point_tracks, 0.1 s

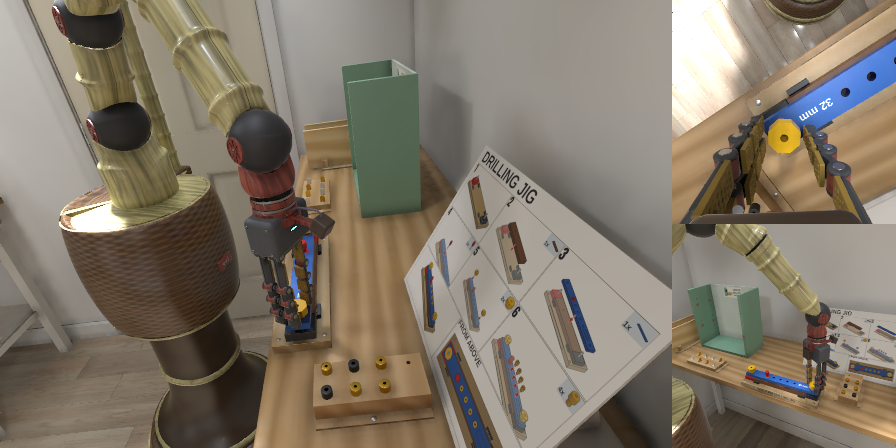R -66 132 638, 12 87 48, 47 -48 74, 42. Base. Camera 488, -12 -87 -47
0: (281.7, 241.8, 0.580)
1: (284.5, 315.2, 0.615)
2: (305.2, 291.3, 0.661)
base: (0.000, 0.000, 0.000)

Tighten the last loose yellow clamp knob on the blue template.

0: (282.3, 241.6, 0.580)
1: (291.4, 316.0, 0.611)
2: (299.2, 290.5, 0.665)
